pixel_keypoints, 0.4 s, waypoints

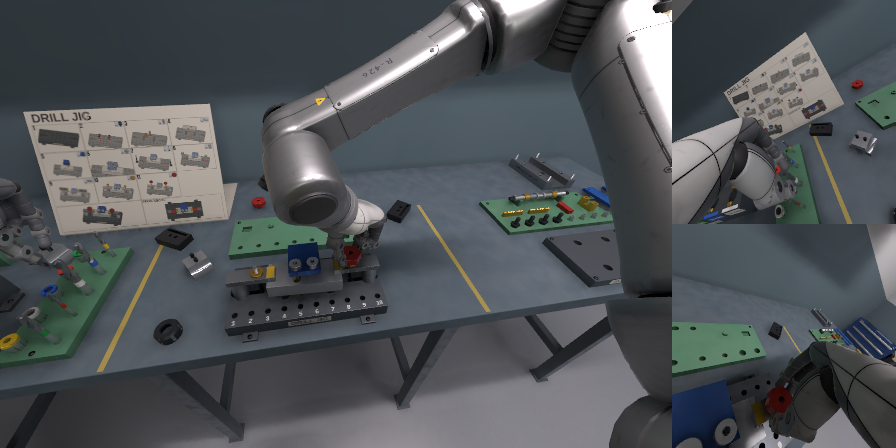R 29 52 472, -1 75 66, 71 -46 54, 31, tips 14 24 134, 25 71 136, 6 70 135, -11 46 60. L -438 34 374, 0 75 66, 38 61 -69, 6, tips 16 -34 134, 17 -67 135, 7 -47 80, -11 -43 71. Base. Head -9 41. Camera 465, 0 -75 -66

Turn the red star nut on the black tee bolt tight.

R518463498504541531524544465t500512498i499494499m500494498r500499500 L132427500199541504205527496t500500499i500500500m500500500r500500500 B500500500 E501500
